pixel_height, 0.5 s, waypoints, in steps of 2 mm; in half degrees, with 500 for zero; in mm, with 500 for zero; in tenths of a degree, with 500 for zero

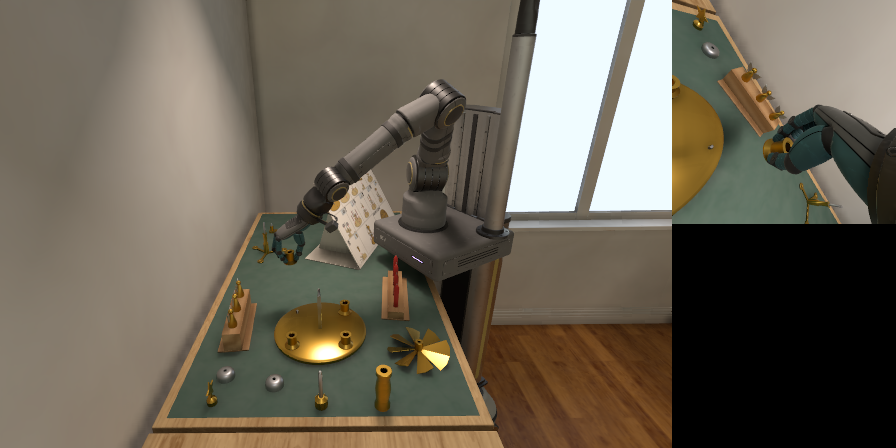R -120 459 847, -2 99 17, -99 0 -14, 14, tips 13 25 104, 20 51 105, 5 53 105. Base. Camera 1414, -1 40 92, 100 1 0

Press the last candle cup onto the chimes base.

R295295434500487501486t501516495i499492497m500492497 B500500500
